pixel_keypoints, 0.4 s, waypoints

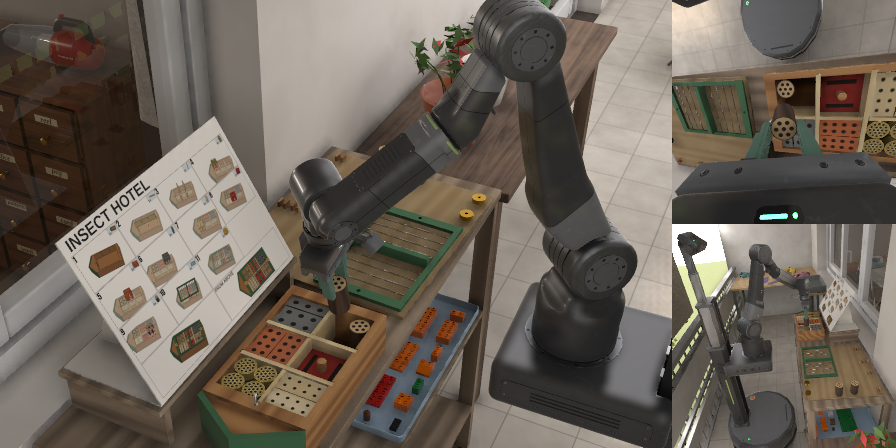R -2 98 1571, 11 67 74, -44 70 -57, 36. Base. Camera 1995, 0 -82 -58

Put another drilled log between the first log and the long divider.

R491522505500588498496600511 B500499500
